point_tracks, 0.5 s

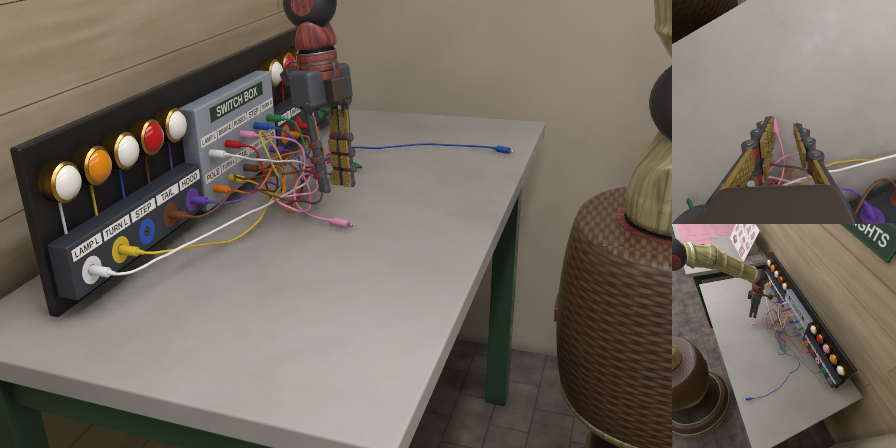R -5 -77 1210, 13 94 31, -73 30 -61, 30. Base. Camera 1331, -4 -91 -42
0: (322.5, 103.5, 1.173)
1: (343.2, 172.1, 1.226)
2: (321.0, 180.0, 1.195)
base: (0.000, 0.000, 0.000)

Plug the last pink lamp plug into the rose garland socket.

0: (331.5, 112.1, 1.189)
1: (350.9, 178.1, 1.247)
2: (332.6, 187.3, 1.212)
